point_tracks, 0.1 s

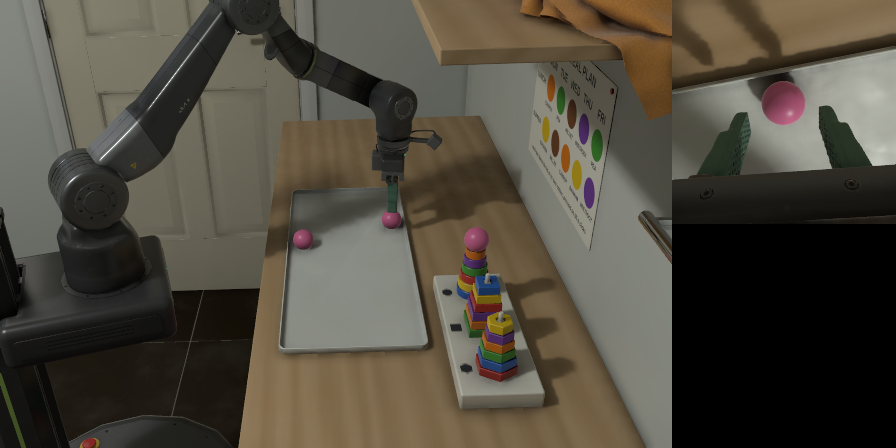R 124 -53 1586, 2 87 50, -9 50 -86, 56. Base. Camera 1619, -3 -87 -50
0: (392.4, 148.5, 1.526)
1: (392.0, 190.8, 1.619)
2: (391.1, 207.2, 1.553)
base: (0.000, 0.000, 0.000)

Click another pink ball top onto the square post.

0: (392.1, 153.9, 1.533)
1: (391.8, 195.8, 1.625)
2: (390.8, 212.2, 1.560)
